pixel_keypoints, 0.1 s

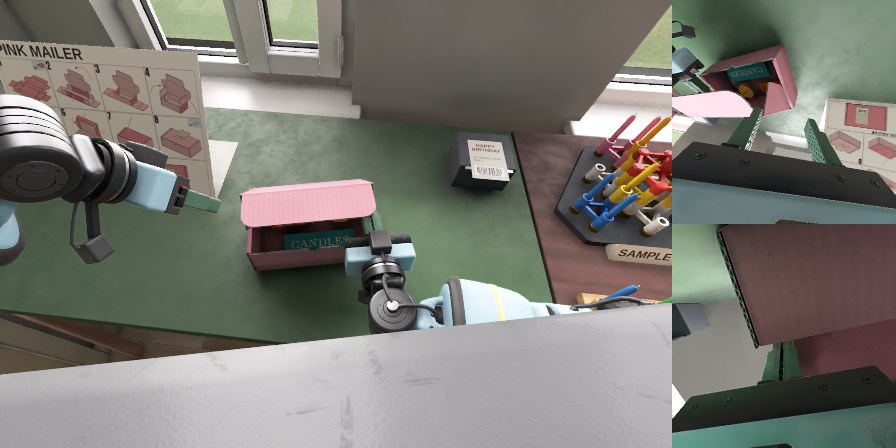R 61 -24 607, -10 -78 62, -100 8 -6, 2. L -212 -37 484, 30 13 94, -91 -27 33, 60. Base. Head -6 58. Camera 604, 0 -53 -85

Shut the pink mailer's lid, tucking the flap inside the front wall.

R543562501536479500528480501 L303390483360431486391470466 B500500500
